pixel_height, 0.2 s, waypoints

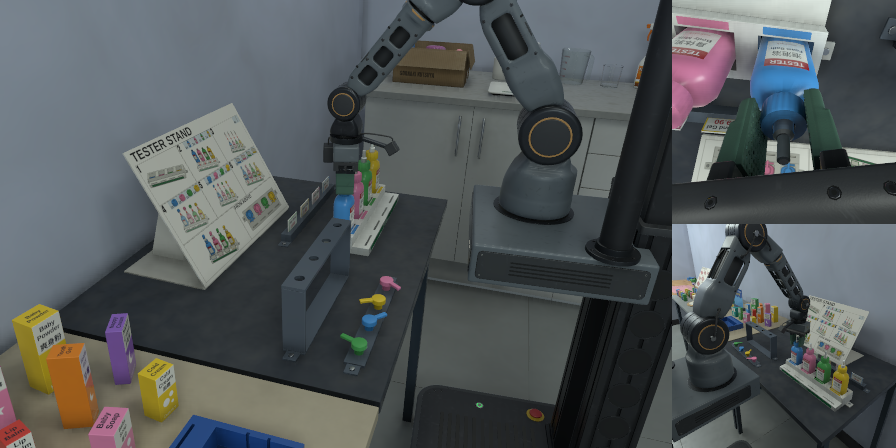R 30 465 1157, 0 100 0, 0 0 -100, 32. Base. Camera 609, 1 44 90, 100 -2 0

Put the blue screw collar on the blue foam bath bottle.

R344184145500499500510 B500500500
